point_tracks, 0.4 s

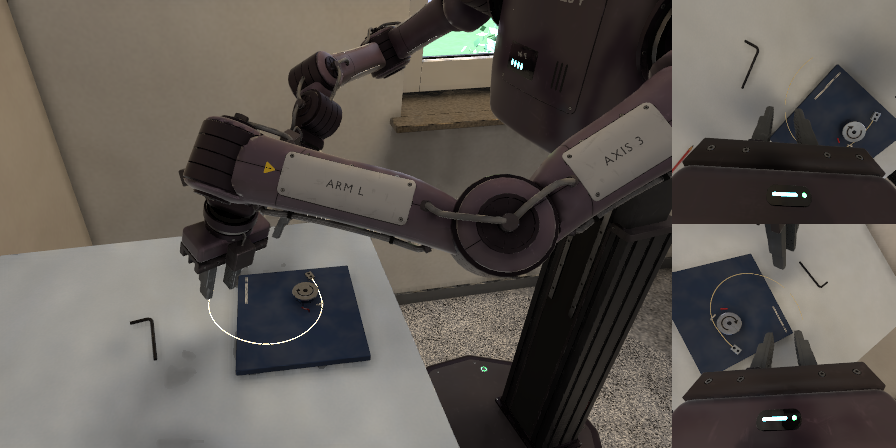R -117 4 832, -41 91 5, -91 -41 5, 29. L -174 89 721, -26 73 63, 71 -29 64, 29. Camera 1387, 0 -82 -57
0: (295.0, 161.2, 0.826)
1: (279.4, 231.4, 0.831)
2: (253.5, 219.5, 0.833)
10: (227.7, 224.2, 0.646)
11: (231.6, 277.3, 0.737)
12: (202.9, 289.5, 0.705)

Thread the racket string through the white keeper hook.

done
